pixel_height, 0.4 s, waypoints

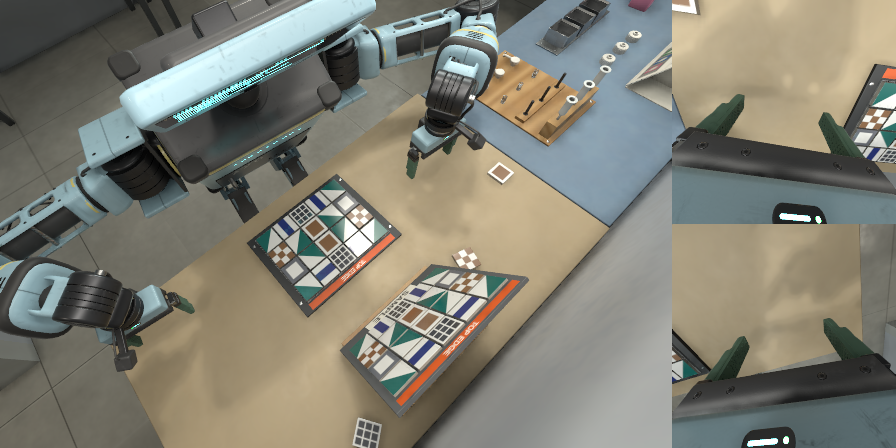R -398 685 113, 0 100 0, -83 0 -55, 105. L 180 682 488, 0 100 -1, -81 0 -58, 105. Base. Camera 774, -6 90 43, 100 7 0

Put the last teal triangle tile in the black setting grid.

R162323090500500500500 L442147092500502500500 B500500500
